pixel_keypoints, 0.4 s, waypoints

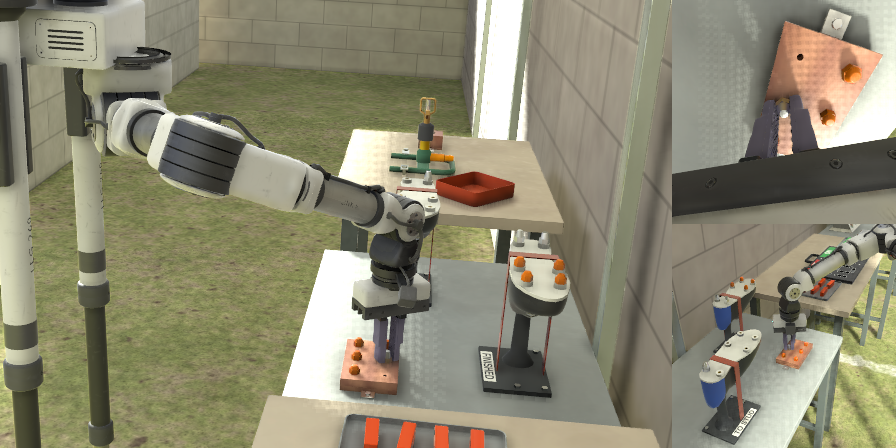R 80 201 1491, -5 94 33, -91 9 -40, 13. Base. Camera 1390, 5 -94 -32

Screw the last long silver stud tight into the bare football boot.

R555576498555681496544683499 B500500500
